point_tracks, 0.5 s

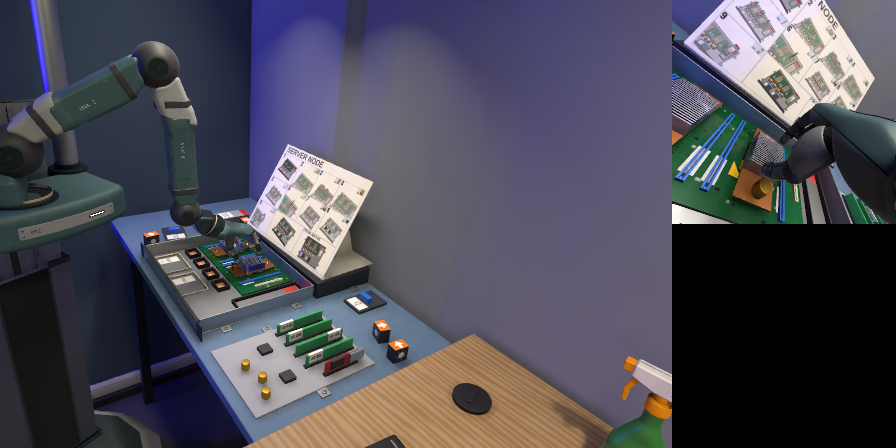R -254 91 1317, 18 83 52, 87 -38 30, 23, tips 20 21 124, 15 74 125, 6 43 74. Base. Camera 1548, 9 -91 -40
0: (234.8, 219.9, 1.254)
1: (240.4, 257.6, 1.311)
2: (254.1, 251.6, 1.324)
3: (0.020, 0.021, 0.124)
4: (0.015, 0.074, 0.125)
5: (0.006, 0.043, 0.074)
base: (0.000, 0.000, 0.000)

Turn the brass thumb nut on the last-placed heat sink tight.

0: (237.1, 219.9, 1.238)
1: (242.8, 258.3, 1.294)
2: (257.2, 252.1, 1.306)
3: (0.015, 0.020, 0.124)
base: (0.000, 0.000, -0.001)
